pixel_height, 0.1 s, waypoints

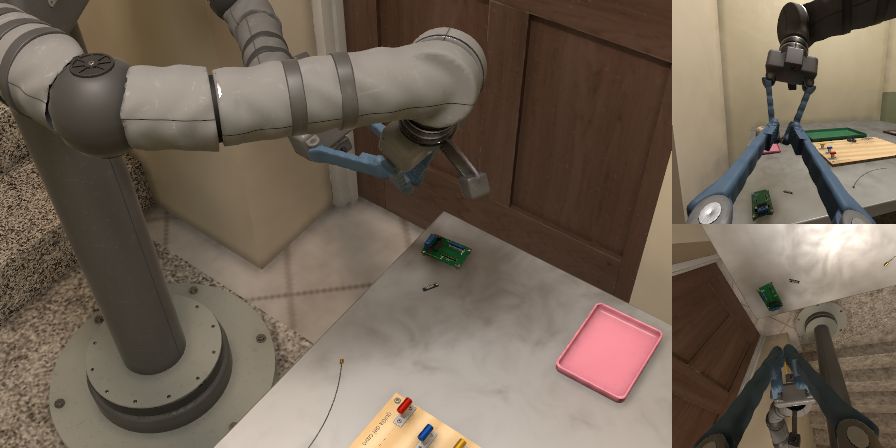R 34 757 793, -13 91 39, -75 17 -64, 1. L 12 741 814, 61 -21 -76, -74 17 -65, 16. Camera 917, -5 72 69, 100 7 0

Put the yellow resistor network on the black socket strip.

R406176160500500499499 L382154176500500501500
